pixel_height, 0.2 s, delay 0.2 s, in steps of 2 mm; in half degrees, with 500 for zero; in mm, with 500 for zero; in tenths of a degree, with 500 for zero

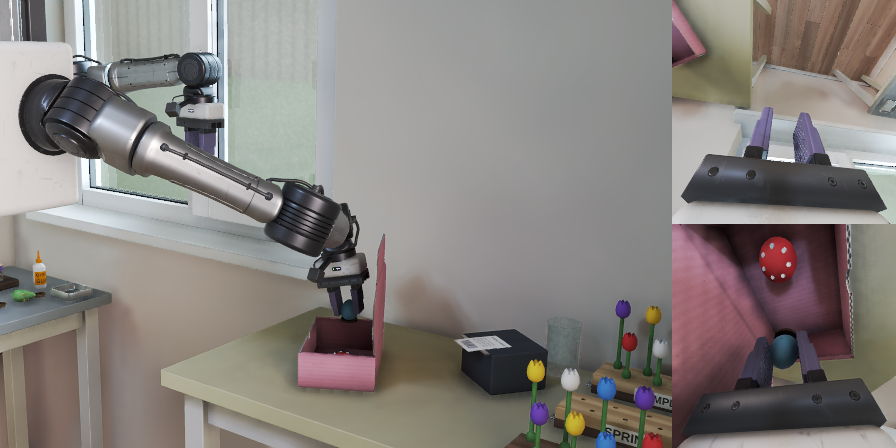R 36 522 1638, 20 98 -6, -93 21 29, 32. L -290 239 1852, 0 100 0, -81 0 58, 28. Base. Camera 1573, 0 21 98, 100 -2 0

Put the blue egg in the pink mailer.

R348312520500500500469 L200149667 B500500500
